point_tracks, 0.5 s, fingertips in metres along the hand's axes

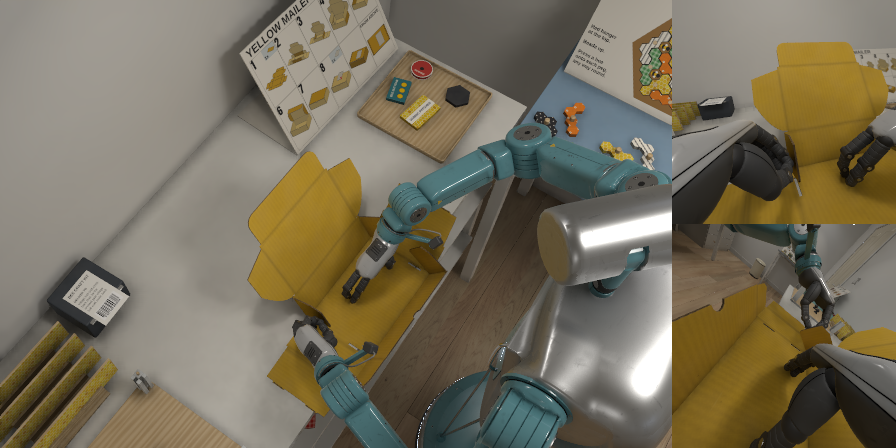R 77 125 1690, -3 49 87, -74 58 -35, 96, tips 15 -10 122, 21 106 124, 4 107 125. L -26 215 1593, 22 -16 96, 87 48 -12, 0, tips 18 -50 116, 21 -58 122, 4 -67 122. Base. Camera 2365, 1 -47 -88
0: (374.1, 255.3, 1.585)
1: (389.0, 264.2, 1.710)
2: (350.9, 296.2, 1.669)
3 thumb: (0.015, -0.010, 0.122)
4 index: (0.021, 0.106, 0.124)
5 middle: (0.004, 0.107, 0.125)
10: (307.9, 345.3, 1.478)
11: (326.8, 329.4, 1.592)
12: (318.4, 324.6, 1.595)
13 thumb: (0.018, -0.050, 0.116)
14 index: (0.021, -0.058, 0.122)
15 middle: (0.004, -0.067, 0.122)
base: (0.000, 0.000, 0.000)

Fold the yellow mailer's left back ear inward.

0: (372.7, 259.4, 1.601)
1: (389.2, 267.4, 1.722)
2: (354.8, 297.6, 1.691)
3 thumb: (0.015, -0.007, 0.122)
5 middle: (0.004, 0.100, 0.128)
10: (326.6, 317.5, 1.511)
11: (330.9, 307.1, 1.632)
12: (319.1, 300.4, 1.629)
13 thumb: (0.015, -0.037, 0.124)
14 index: (0.021, -0.060, 0.125)
15 middle: (0.004, -0.060, 0.125)
